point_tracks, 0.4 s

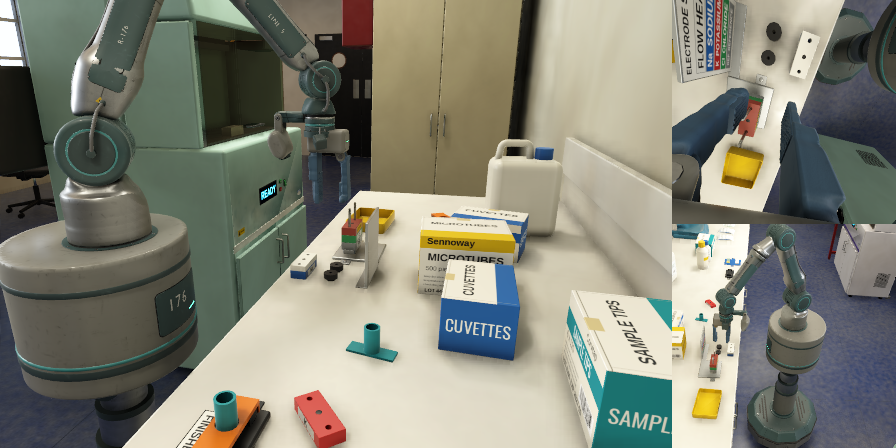R -33 -60 1027, 1 96 29, -96 -7 25, 44. Camera 399, -1 -95 -30
0: (319.3, 141.6, 0.992)
1: (334.0, 197.0, 1.019)
2: (306.5, 195.3, 1.035)

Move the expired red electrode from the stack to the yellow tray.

0: (342.5, 149.0, 1.053)
1: (355.8, 201.0, 1.081)
2: (329.5, 199.3, 1.097)
